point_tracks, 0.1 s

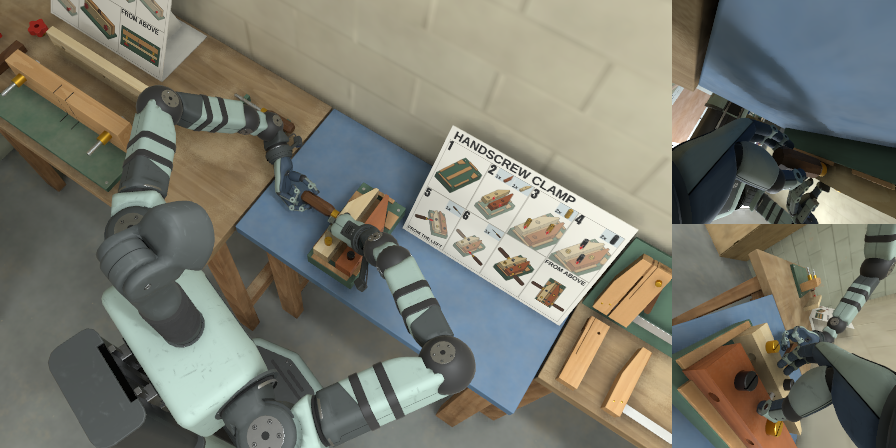R 29 25 1384, 16 9 98, -83 -53 18, 48, tips 12 9 105, 20 69 105, 5 70 105, -8 34 55. L -61 -60 1459, 82 52 -24, 49 -85 -17, 27, tips 13 -19 105, 20 -58 105, 5 -58 106, -8 -34 56. Base. Camera 2215, 0 -41 -91
0: (340.1, 230.1, 1.266)
1: (360.5, 242.2, 1.378)
2: (335.5, 226.1, 1.390)
3: (0.012, 0.009, 0.105)
4: (0.020, 0.069, 0.105)
5: (0.005, 0.070, 0.105)
6: (-0.008, 0.034, 0.055)
10: (269.2, 172.5, 1.487)
11: (314.1, 189.2, 1.455)
12: (304.7, 206.1, 1.463)
13: (0.013, -0.019, 0.105)
14: (0.020, -0.058, 0.105)
15: (0.005, -0.058, 0.106)
16: (-0.008, -0.034, 0.056)
base: (0.000, 0.000, 0.000)

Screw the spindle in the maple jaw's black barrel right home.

0: (340.8, 231.3, 1.270)
1: (360.5, 243.3, 1.382)
2: (335.8, 227.3, 1.394)
3: (0.016, 0.009, 0.105)
4: (0.020, 0.070, 0.105)
6: (-0.008, 0.034, 0.056)
10: (269.6, 172.3, 1.488)
11: (312.0, 192.2, 1.452)
12: (307.2, 202.8, 1.465)
13: (0.013, -0.027, 0.103)
14: (0.019, -0.056, 0.105)
15: (0.005, -0.055, 0.104)
16: (-0.008, -0.034, 0.054)
